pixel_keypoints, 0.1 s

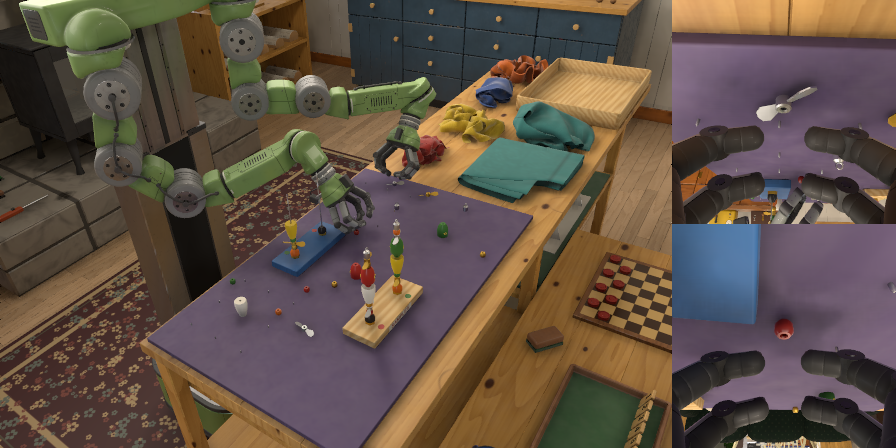R 69 1 1457, 62 76 19, 44 -53 73, 23, tips 19 -20 131, 18 19 131, -18 20 131, -18 -19 131. L 159 -133 1641, -31 95 3, 81 29 -51, 26, tips 19 21 131, 18 -21 131, -18 -21 131, -18 21 131. Base. Camera 1679, -7 -82 -57

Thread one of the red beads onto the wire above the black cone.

R497448502522510500530495504t500500500i500500500m500500500r500500500 L567373502i500501500m500500500r500500500 B500500500
